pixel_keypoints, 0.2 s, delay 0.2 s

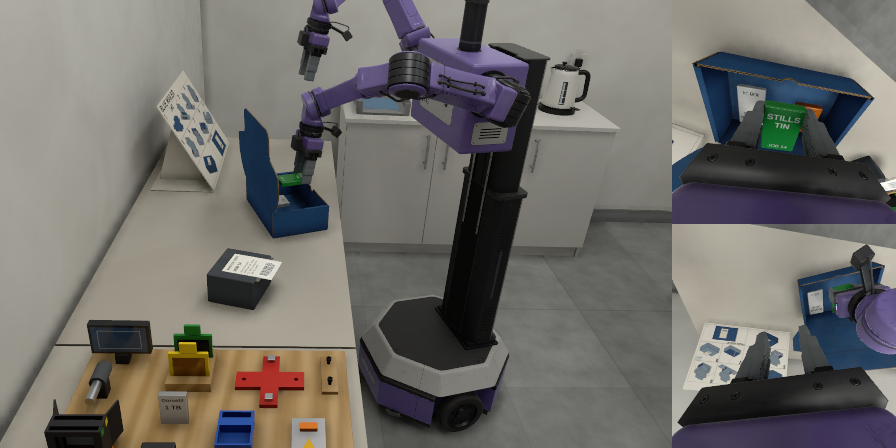R -84 -434 1704, -26 85 45, 35 52 -78, 40. L -95 -138 1673, -20 89 41, 41 45 -79, 51. Base. Camera 793, 6 -88 -47

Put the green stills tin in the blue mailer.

R480213500 L472390513469455515461441511 B500500500
